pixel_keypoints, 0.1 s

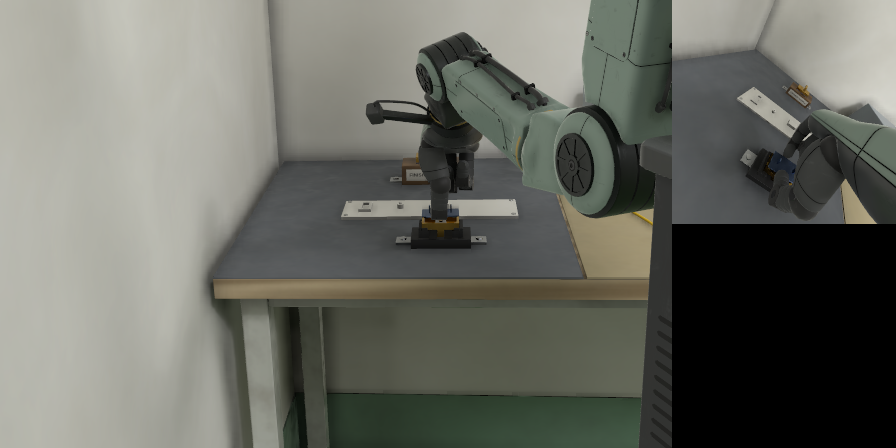R 147 -13 1358, 5 95 32, 12 -33 94, 13, tips 22 33 129, 24 77 131, 8 54 78, -13 50 69. Camera 1300, -5 -94 -33

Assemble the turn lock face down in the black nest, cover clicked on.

R602364502602491505602485496t500503498i501496498m500500500r500500500
